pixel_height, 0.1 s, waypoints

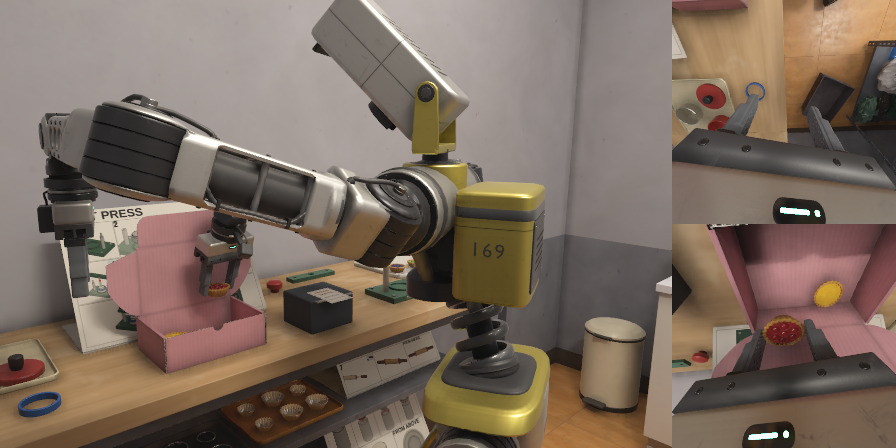R -250 319 1052, -25 94 23, -66 1 -75, 55. L -371 214 727, 0 100 0, 41 0 -91, 68. Base. Camera 434, 0 18 98, 100 0 0

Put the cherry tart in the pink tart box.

R211286113500499501498 L080280220 B500500500
